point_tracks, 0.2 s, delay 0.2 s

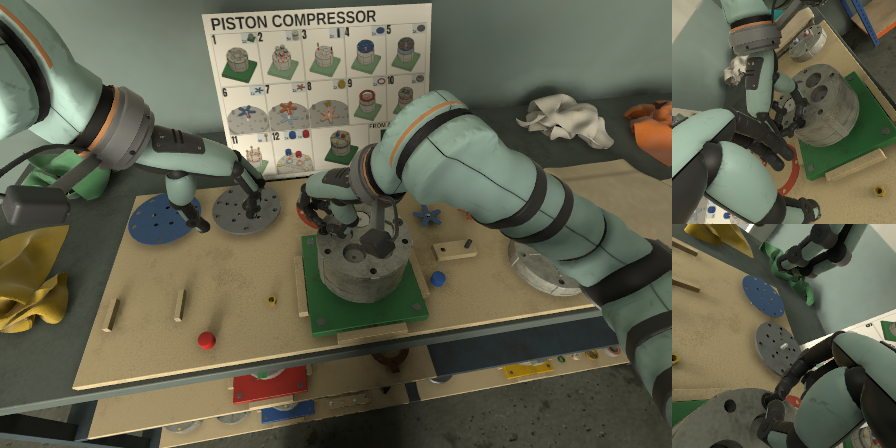R -16 3 421, -7 60 80, -81 -50 31, 2, tips 15 28 90, 17 46 92, 6 38 53. L -121 -9 342, -1 63 77, -89 35 -29, 38, tips 13 -13 105, 18 -64 106, 3 -64 105. Base. Head -1 37. Camera 460, 0 -63 -78
0: (328.7, 157.3, 0.326)
1: (330.0, 229.5, 0.418)
2: (317.2, 221.4, 0.424)
3: (0.015, 0.028, 0.090)
4: (0.017, 0.046, 0.092)
5: (0.006, 0.038, 0.053)
10: (185.7, 116.8, 0.250)
11: (198.6, 223.7, 0.334)
12: (251.2, 205.6, 0.351)
13: (0.013, -0.013, 0.105)
14: (0.018, -0.064, 0.106)
15: (0.003, -0.064, 0.105)
base: (0.000, 0.000, 0.000)
head: (-0.017, 0.646)

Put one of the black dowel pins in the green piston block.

0: (328.7, 157.2, 0.326)
1: (333.1, 231.5, 0.416)
2: (314.3, 219.5, 0.426)
3: (0.014, 0.021, 0.090)
4: (0.015, 0.056, 0.091)
5: (0.006, 0.037, 0.057)
10: (185.7, 116.8, 0.250)
11: (198.5, 223.7, 0.334)
12: (251.3, 205.6, 0.351)
14: (0.018, -0.065, 0.106)
